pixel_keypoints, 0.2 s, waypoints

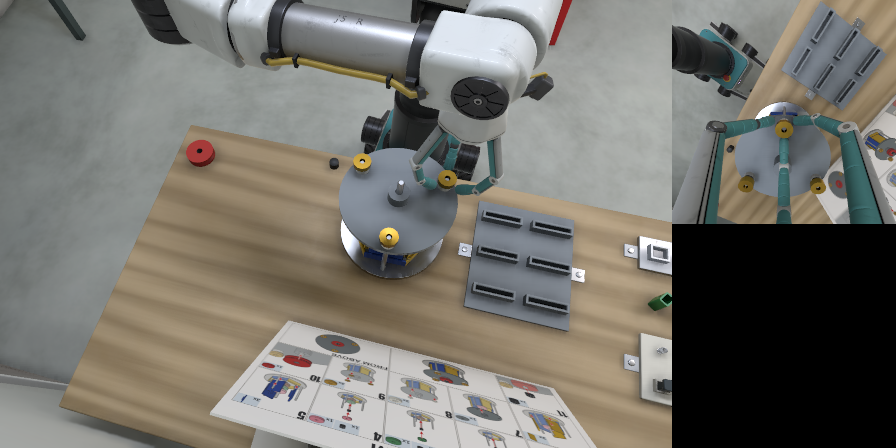R 166 -68 671, 3 41 91, -22 89 -39, 32, tips 0 -23 200, 20 11 200, -20 11 200. Camera 738, -3 -41 -91

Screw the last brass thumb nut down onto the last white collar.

R628359500601409501619455499t500501500i499499500m500500500
